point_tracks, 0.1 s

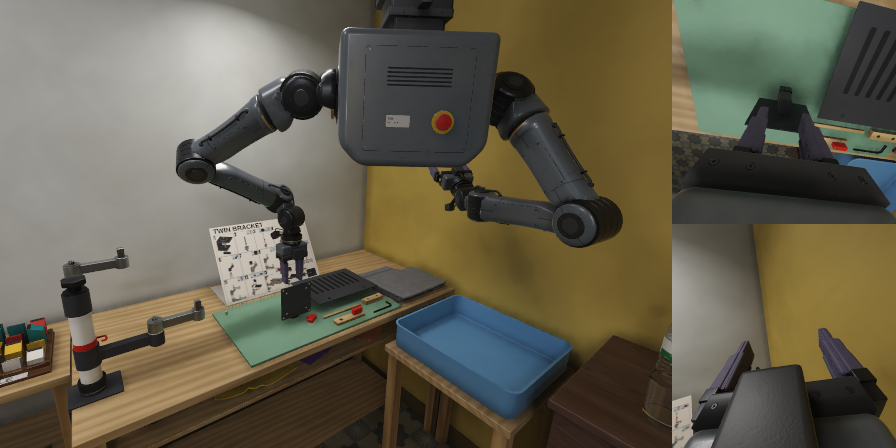R 389 -205 1209, -9 -62 78, 100 -6 7, 94. L -148 181 1155, -2 97 26, 80 -14 58, 44. Base. Camera 1394, 2 -97 -26
0: (457.5, 182.9, 1.115)
1: (429.2, 165.8, 1.204)
2: (460.4, 164.4, 1.213)
10: (290.7, 242.7, 1.124)
11: (299.3, 274.3, 1.173)
12: (282.7, 278.6, 1.136)
base: (0.000, 0.000, 0.000)

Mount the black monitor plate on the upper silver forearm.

0: (457.5, 182.8, 1.115)
1: (429.2, 165.7, 1.205)
2: (460.4, 164.3, 1.213)
10: (291.2, 248.8, 1.130)
11: (299.6, 279.9, 1.180)
12: (283.2, 284.4, 1.143)
